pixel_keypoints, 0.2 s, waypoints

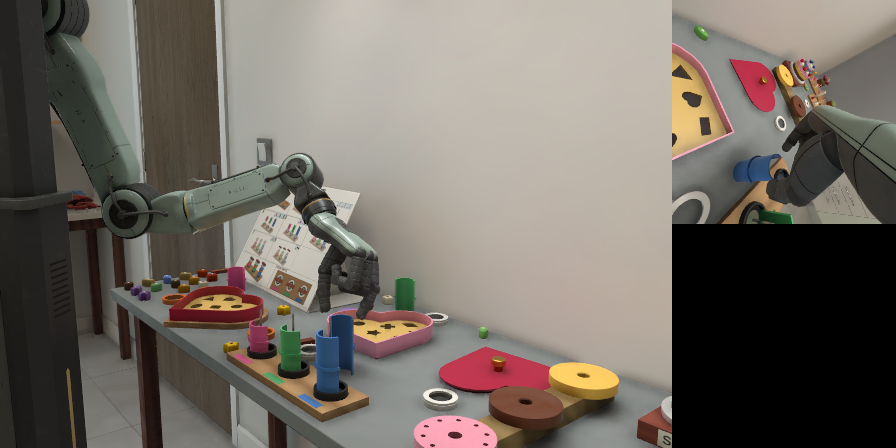R 14 147 1110, -16 98 -12, 87 8 -49, 33, tips 19 20 149, 20 92 150, 8 52 90, -13 48 79. Base. Camera 1262, -1 -98 -17

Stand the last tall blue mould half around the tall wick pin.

R517536502495631501519637503t501500500i500500500m500500500r500500499 B500500500
